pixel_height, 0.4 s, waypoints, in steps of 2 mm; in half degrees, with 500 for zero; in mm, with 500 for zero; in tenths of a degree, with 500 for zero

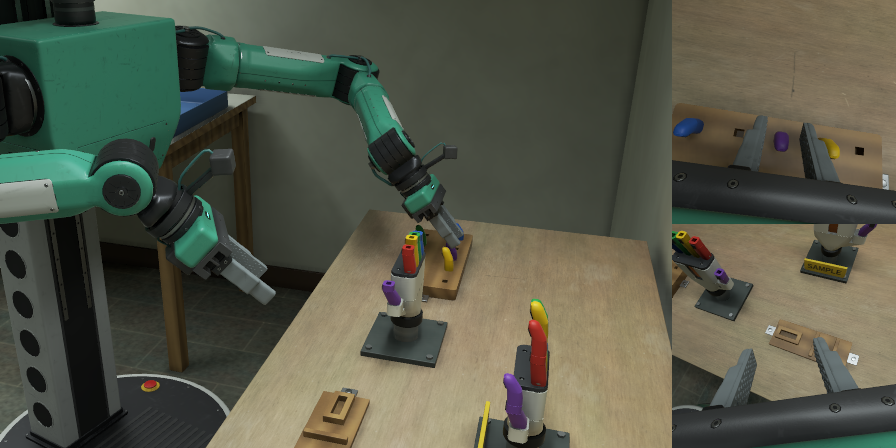R -93 423 815, 69 71 17, 23 0 -97, 58. L 235 581 1306, 61 78 -18, -29 1 -96, 34. Base. Camera 1431, 0 39 92, 100 -1 0

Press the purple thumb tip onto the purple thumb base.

R258280503 L453246414500500500500 B500500500
